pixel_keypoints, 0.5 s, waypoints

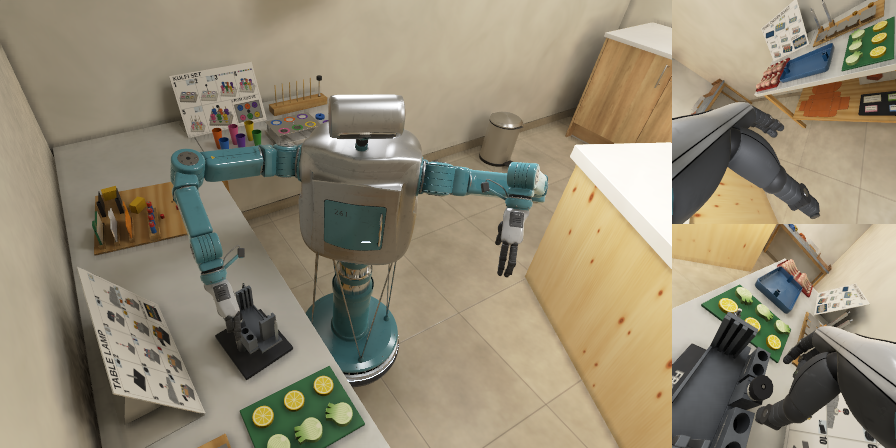R -273 266 1155, -3 75 66, 42 61 -68, 48, tips 15 3 124, 15 90 125, 6 44 74. L 444 87 1177, -3 75 66, 18 -64 74, 96, tips 15 12 123, 21 -106 124, 4 -106 125. Base. Camera 1129, 3 -75 -66

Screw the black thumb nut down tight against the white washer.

R395598524398633515403650530t501515483i501485483m500500500 L675496500 B500500500
